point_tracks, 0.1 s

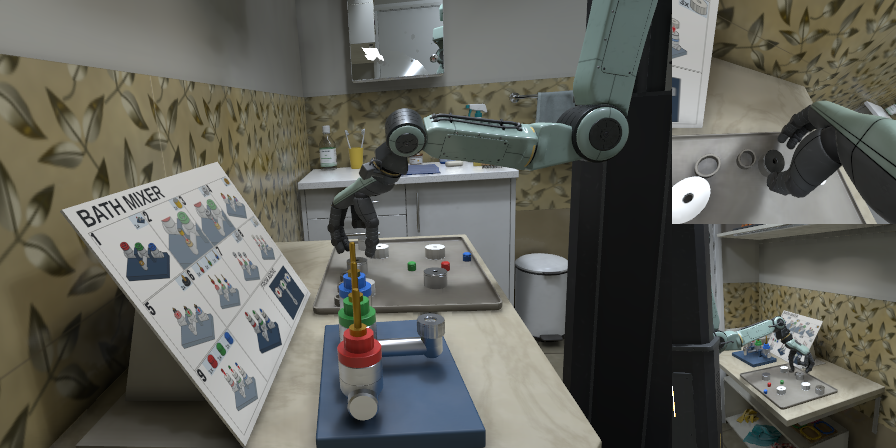R 42 47 982, 7 97 23, -70 -12 71, 54, tips 19 20 149, 31 93 150, 8 93 150, -13 49 80. Base. Camera 337, -7 -97 -23
0: (351.7, 188.8, 0.955)
1: (368.5, 248.3, 0.956)
2: (342.8, 243.0, 1.008)
3: (0.019, 0.020, 0.149)
4: (0.031, 0.093, 0.150)
5: (0.008, 0.093, 0.150)
6: (-0.013, 0.049, 0.080)
base: (0.000, 0.000, 0.000)

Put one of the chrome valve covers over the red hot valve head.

0: (352.2, 197.4, 0.958)
1: (368.9, 256.7, 0.959)
2: (343.3, 251.0, 1.012)
3: (0.019, 0.019, 0.149)
6: (-0.013, 0.048, 0.080)
